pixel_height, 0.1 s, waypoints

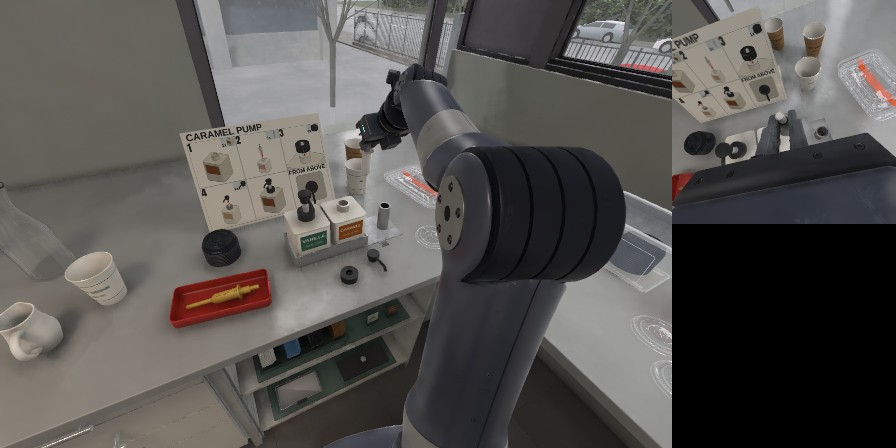R 78 295 651, -28 70 66, 92 -1 40, 15. Base. Head -10 40. Camera 590, 0 64 77, 100 0 0

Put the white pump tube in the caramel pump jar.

R344148292499500500486 B501500500 E502500
